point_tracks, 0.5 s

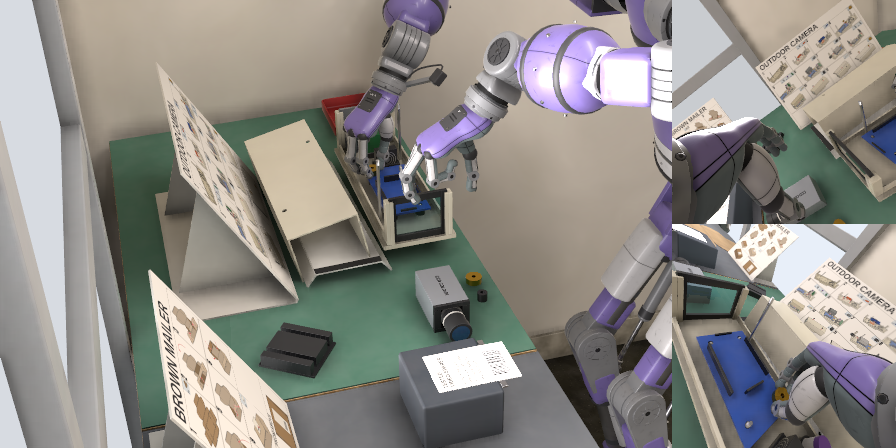R 65 -102 1897, 6 84 54, -75 40 -53, 16, tips 17 31 124, 24 63 125, 5 61 125, -10 42 56. L 160 -54 1597, 6 85 53, 97 -17 16, 75, tips 15 -2 125, 24 -92 126, 6 -92 125, -10 -40 66. Base. Camera 959, -6 -85 -53
0: (368.6, 105.1, 1.832)
1: (378.9, 162.1, 1.906)
2: (364.2, 169.4, 1.887)
3: (0.017, 0.031, 0.124)
4: (0.024, 0.063, 0.125)
5: (0.005, 0.061, 0.125)
6: (-0.010, 0.042, 0.056)
10: (440.9, 115.1, 1.534)
11: (471.5, 182.0, 1.605)
12: (411.2, 192.4, 1.589)
13: (0.015, -0.002, 0.125)
14: (0.024, -0.092, 0.126)
15: (0.006, -0.092, 0.125)
16: (-0.010, -0.040, 0.066)
base: (0.000, 0.000, 0.000)

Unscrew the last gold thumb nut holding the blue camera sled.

0: (367.9, 105.2, 1.831)
1: (372.1, 163.2, 1.904)
2: (369.9, 168.9, 1.887)
3: (0.017, 0.060, 0.112)
4: (0.021, 0.049, 0.120)
5: (0.006, 0.048, 0.119)
6: (-0.011, 0.043, 0.056)
10: (440.8, 115.5, 1.534)
11: (471.6, 182.4, 1.605)
12: (411.0, 192.9, 1.589)
